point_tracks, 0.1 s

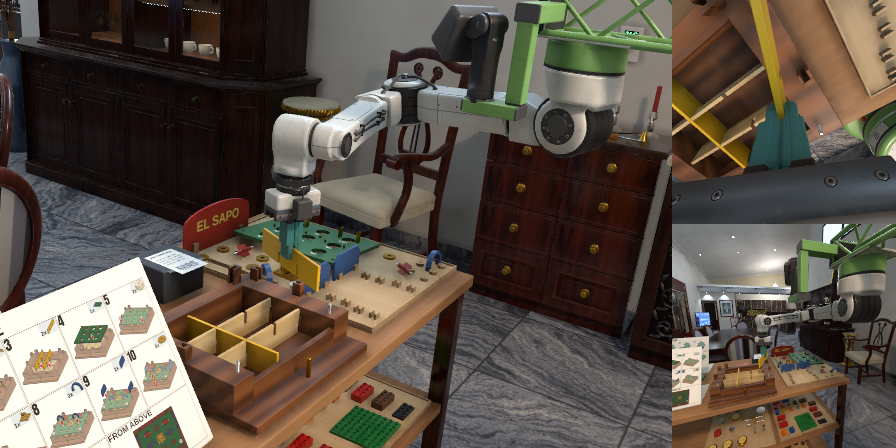R -88 51 1408, -7 94 34, 83 -13 54, 5. Base. Camera 720, 8 -93 -35
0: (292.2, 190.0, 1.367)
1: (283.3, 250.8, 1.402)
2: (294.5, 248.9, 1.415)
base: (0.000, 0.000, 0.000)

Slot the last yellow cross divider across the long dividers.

0: (281.9, 194.9, 1.340)
1: (274.7, 256.9, 1.375)
2: (283.0, 254.7, 1.388)
